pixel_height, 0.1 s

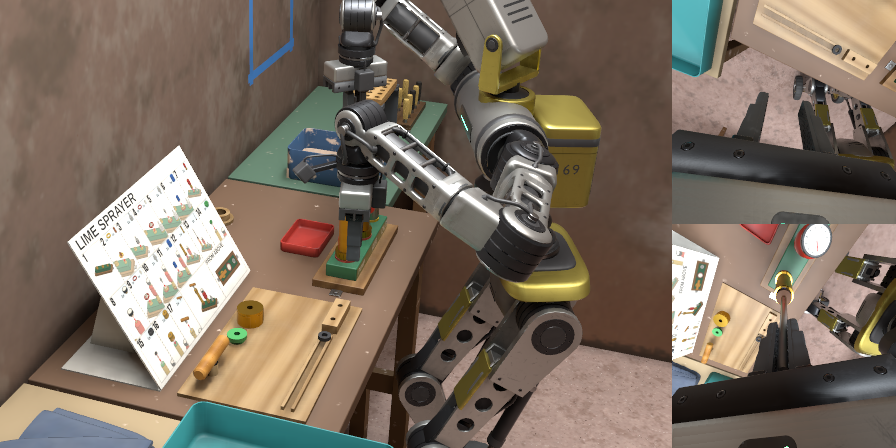R 58 674 1682, 0 100 0, 89 0 45, 10. L 56 731 1299, 0 100 0, 9 0 100, 36. Base. Camera 1021, 2 47 88, 100 -4 0

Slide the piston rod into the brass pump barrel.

R352124341500500500490 L353245290 B500500500
